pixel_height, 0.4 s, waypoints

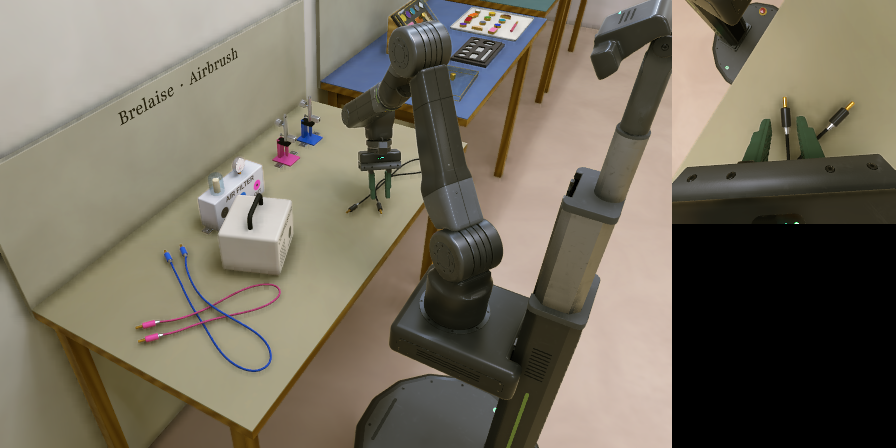R 128 956 1306, 5 92 -38, -99 0 -14, 30. Base. Camera 998, 0 63 78, 100 -1 0

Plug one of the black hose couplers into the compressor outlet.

R378203013500501500500
